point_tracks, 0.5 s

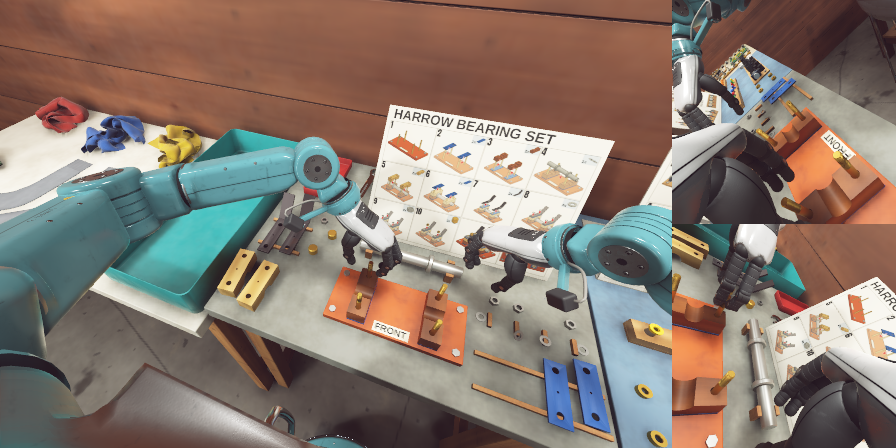R 266 89 517, 0 67 75, -47 -66 59, 40, tips 15 19 125, 21 74 126, 4 74 125. L 59 76 549, -1 67 75, -94 -27 22, 42, tips 15 -17 125, 22 -75 126, 4 -75 126. Base. Camera 565, 0 -66 -75
0: (515.0, 228.9, 0.428)
1: (497.3, 285.7, 0.499)
2: (471.4, 260.2, 0.535)
3: (0.015, 0.019, 0.125)
4: (0.021, 0.074, 0.126)
5: (0.004, 0.074, 0.125)
10: (372.9, 220.3, 0.459)
11: (350.3, 258.0, 0.556)
12: (381.9, 267.9, 0.542)
13: (0.015, -0.017, 0.125)
14: (0.022, -0.075, 0.126)
15: (0.004, -0.075, 0.126)
base: (0.000, 0.000, 0.000)

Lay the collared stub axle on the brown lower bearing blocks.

0: (446.8, 208.0, 0.498)
1: (431.3, 261.4, 0.568)
2: (428.7, 237.7, 0.607)
5: (0.004, 0.074, 0.126)
10: (299.5, 210.0, 0.468)
11: (289.1, 247.8, 0.566)
12: (320.3, 258.8, 0.550)
13: (0.015, -0.016, 0.125)
14: (0.022, -0.078, 0.126)
15: (0.004, -0.078, 0.125)
